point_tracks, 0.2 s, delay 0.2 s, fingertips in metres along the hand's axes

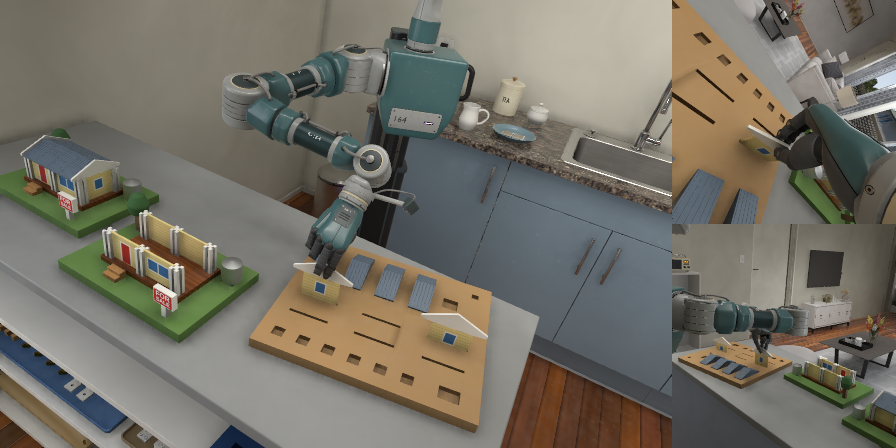R -22 89 949, -38 76 53, -31 43 -85, 2, tips 15 37 125, 24 54 126, 6 53 126, -10 41 63, -22 39 57. Base. Camera 1538, 15 -84 -53
0: (347.8, 221.7, 0.885)
1: (325.6, 265.1, 0.958)
2: (321.9, 270.8, 0.939)
3 thumb: (0.015, 0.037, 0.125)
4 index: (0.024, 0.054, 0.126)
5 middle: (0.006, 0.053, 0.126)
6 ring: (-0.010, 0.041, 0.063)
7 little: (-0.022, 0.039, 0.057)
base: (0.000, 0.000, 0.000)

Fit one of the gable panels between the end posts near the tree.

0: (340.3, 191.6, 0.859)
1: (317.3, 239.3, 0.930)
2: (314.6, 244.4, 0.913)
3 thumb: (0.015, 0.042, 0.123)
4 index: (0.023, 0.052, 0.125)
5 middle: (0.006, 0.050, 0.125)
7 little: (-0.021, 0.039, 0.056)
